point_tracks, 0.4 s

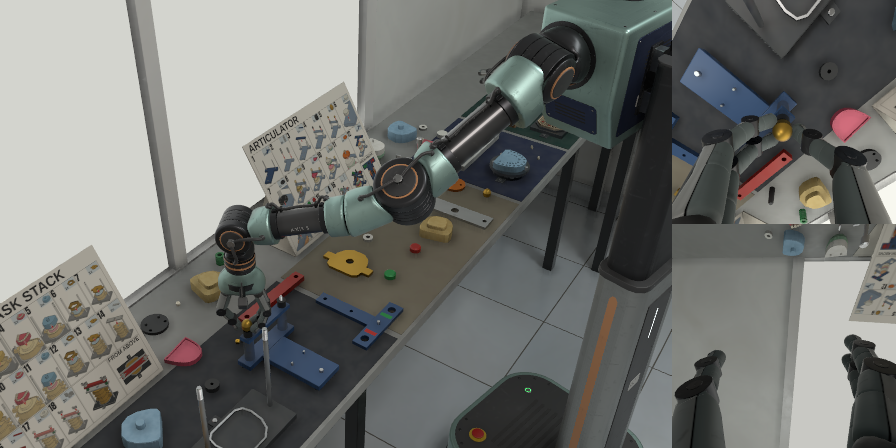R 431 -416 2060, -69 -20 69, -67 53 -52, 126, tips 0 -75 146, 12 74 147, -12 74 147. L -181 198 1587, 0 80 60, -100 5 -6, 14, tips 0 16 146, 12 -16 146, -12 -13 146. Base. Camera 2019, 0 -81 -59
0: (540.2, 66.7, 1.977)
1: (515.5, 52.0, 2.098)
2: (484.0, 75.8, 2.022)
3: (0.000, -0.075, 0.146)
4: (0.012, 0.074, 0.147)
5: (-0.012, 0.074, 0.147)
10: (240.5, 276.1, 1.515)
11: (236.4, 322.1, 1.586)
12: (253.3, 321.2, 1.588)
13: (0.000, 0.016, 0.146)
14: (0.012, -0.016, 0.146)
15: (-0.012, -0.013, 0.146)
base: (0.000, 0.000, 0.000)

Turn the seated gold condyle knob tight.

10: (241.0, 276.8, 1.513)
11: (236.1, 328.2, 1.572)
12: (254.6, 317.0, 1.598)
13: (0.000, 0.023, 0.145)
14: (0.012, -0.022, 0.146)
15: (-0.012, -0.021, 0.146)
